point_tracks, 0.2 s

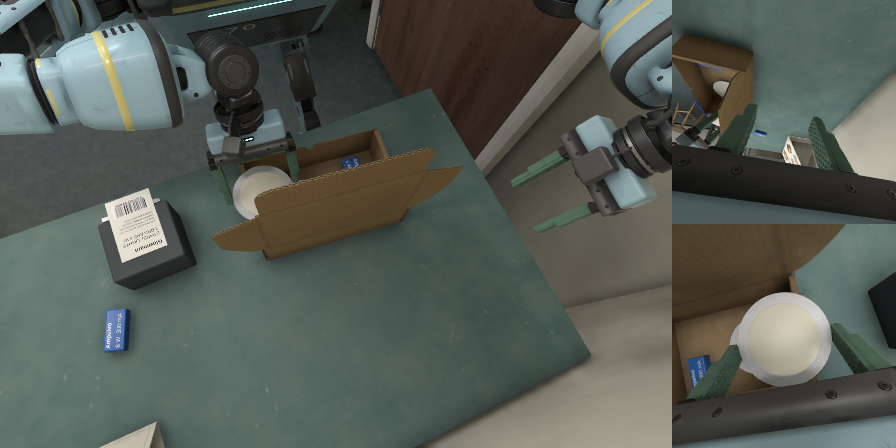R -124 -62 674, 10 71 69, -95 27 -14, 103. L 271 -29 553, -56 42 72, 31 91 -29, 60. Base. Camera 738, 5 -33 -94
0: (242.4, 122.4, 0.591)
1: (296.7, 176.8, 0.682)
2: (224.6, 195.5, 0.666)
10: (626.6, 154.8, 0.467)
11: (545.7, 228.5, 0.541)
12: (519.6, 176.3, 0.564)
base: (0.000, 0.000, 0.000)

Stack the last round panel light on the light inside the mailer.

0: (274.3, 118.5, 0.601)
1: (322.5, 172.8, 0.692)
2: (255.2, 190.7, 0.677)
10: (625.6, 154.9, 0.467)
11: (545.0, 228.6, 0.541)
12: (518.9, 176.5, 0.565)
